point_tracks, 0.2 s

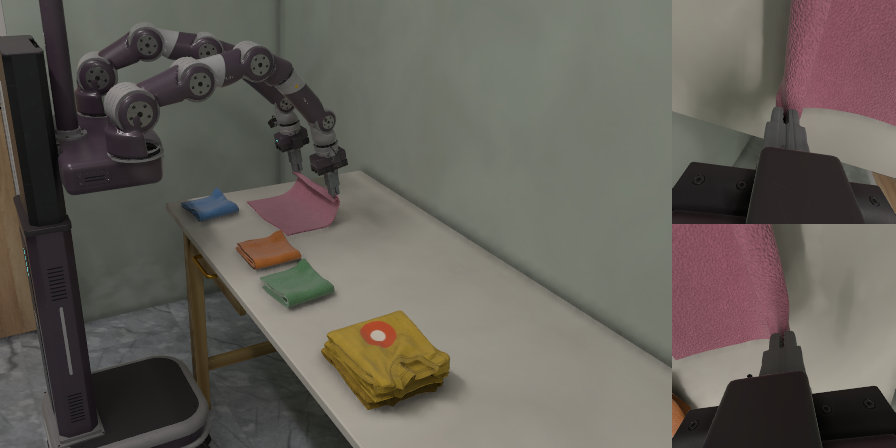R -7 -97 2038, 15 85 51, 86 -37 37, 3. L -123 -180 2214, 14 85 50, -86 36 -37, 4. Base. Camera 1648, 3 -91 -42
0: (326.2, 152.1, 1.977)
1: (329.2, 190.7, 2.033)
2: (335.9, 188.0, 2.042)
10: (289.3, 130.8, 2.154)
11: (292.5, 167.1, 2.210)
12: (299.3, 164.6, 2.219)
base: (0.000, 0.000, 0.000)

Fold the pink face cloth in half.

0: (322.9, 152.1, 1.971)
1: (325.6, 191.1, 2.027)
2: (332.0, 188.6, 2.035)
10: (285.9, 130.5, 2.148)
11: (288.4, 167.1, 2.202)
12: (295.6, 164.6, 2.212)
